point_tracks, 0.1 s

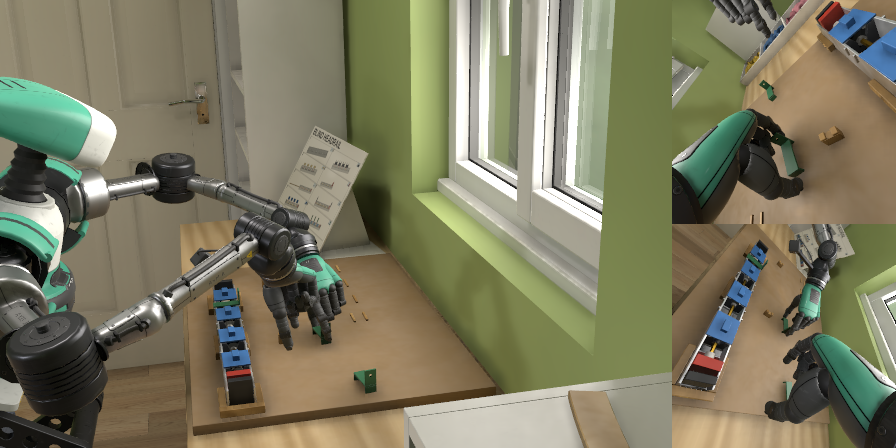R -72 171 1307, 20 94 28, 8 -30 95, 41, tips 15 9 125, 15 85 126, 6 44 74, -10 40 66, -21 39 59. L -28 199 1550, 22 95 21, -32 -13 94, 42, tips 15 -8 124, 15 -86 126, 6 -43 74, -10 -40 66, -21 -39 59. Base. Camera 686, -4 -95 -30
0: (273.6, 260.1, 1.273)
1: (287.5, 337.7, 1.278)
2: (292.6, 321.6, 1.336)
3: (0.015, 0.009, 0.125)
4: (0.015, 0.085, 0.126)
5: (0.006, 0.044, 0.074)
6: (-0.010, 0.040, 0.066)
7: (-0.021, 0.039, 0.059)
10: (306.0, 268.2, 1.525)
11: (315.4, 323.6, 1.579)
12: (325.3, 331.7, 1.521)
13: (0.015, -0.008, 0.124)
14: (0.015, -0.086, 0.126)
15: (0.006, -0.043, 0.074)
16: (-0.010, -0.040, 0.066)
17: (-0.021, -0.039, 0.059)
base: (0.000, 0.000, 0.000)

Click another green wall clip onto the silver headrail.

0: (273.9, 260.2, 1.273)
1: (287.8, 337.8, 1.278)
2: (292.8, 321.7, 1.336)
5: (0.006, 0.044, 0.073)
6: (-0.010, 0.041, 0.066)
10: (306.1, 268.6, 1.526)
11: (315.9, 324.4, 1.577)
12: (324.9, 331.8, 1.524)
13: (0.015, -0.012, 0.124)
14: (0.014, -0.082, 0.126)
17: (-0.022, -0.039, 0.058)
